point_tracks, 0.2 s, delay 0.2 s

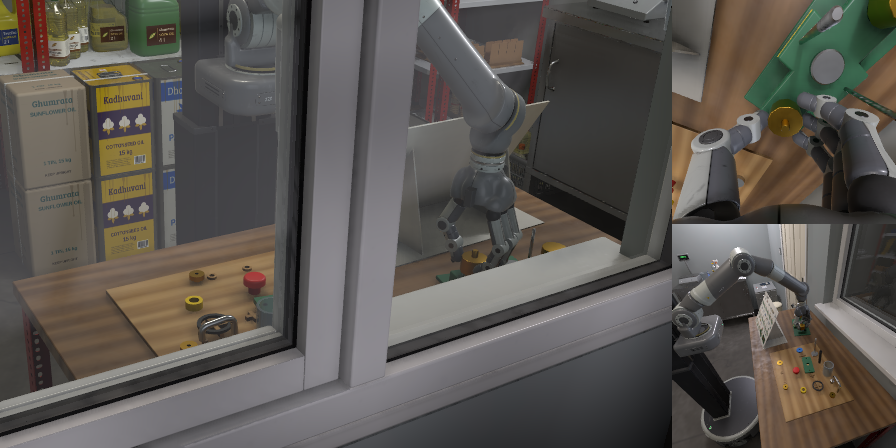R 250 58 1657, -6 90 43, 84 27 -46, 42, tips 0 -32 176, 30 25 177, 0 33 179, -30 25 177. Base. Camera 1641, 6 -90 -43
0: (481.3, 194.4, 1.606)
1: (457.4, 250.1, 1.672)
2: (488.7, 260.1, 1.643)
3: (0.000, -0.032, 0.176)
4: (0.030, 0.025, 0.177)
5: (0.000, 0.033, 0.179)
6: (-0.030, 0.025, 0.177)
base: (0.000, 0.000, 0.000)

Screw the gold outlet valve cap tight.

0: (482.0, 194.4, 1.606)
1: (470.1, 249.3, 1.678)
2: (477.6, 261.3, 1.636)
3: (0.000, -0.024, 0.174)
4: (0.030, 0.027, 0.178)
5: (0.000, 0.026, 0.176)
6: (-0.030, 0.026, 0.177)
